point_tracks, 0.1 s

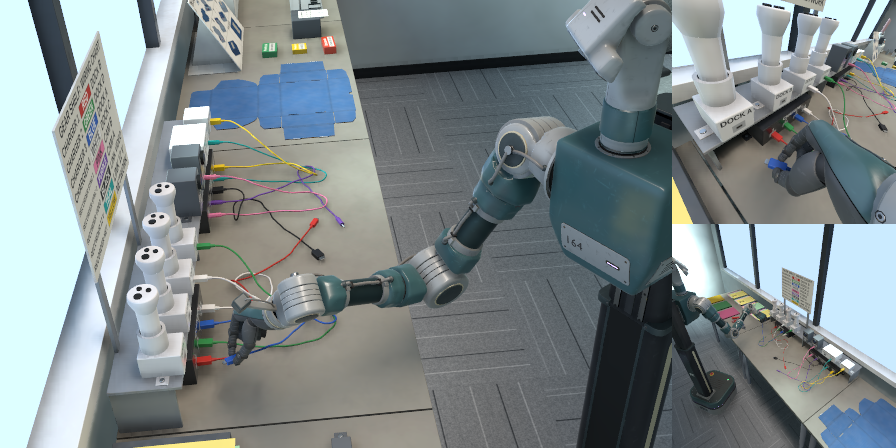R -189 246 1517, -35 87 35, -47 -48 74, 2, tips 16 34 124, 16 59 126, 7 45 63, -10 43 56, -22 42 51. Base. Camera 1168, -5 -82 -57
0: (254.8, 300.1, 1.475)
1: (237.0, 356.9, 1.509)
2: (232.5, 349.7, 1.525)
3: (0.016, 0.034, 0.124)
4: (0.016, 0.059, 0.126)
5: (0.007, 0.045, 0.063)
6: (-0.010, 0.043, 0.056)
7: (-0.022, 0.042, 0.051)
base: (0.000, 0.000, 0.000)

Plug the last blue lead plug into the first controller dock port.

0: (251.6, 300.7, 1.448)
1: (228.3, 353.2, 1.492)
2: (227.1, 345.9, 1.508)
3: (0.017, 0.047, 0.120)
4: (0.018, 0.046, 0.120)
5: (0.007, 0.044, 0.063)
6: (-0.010, 0.043, 0.055)
7: (-0.021, 0.041, 0.052)
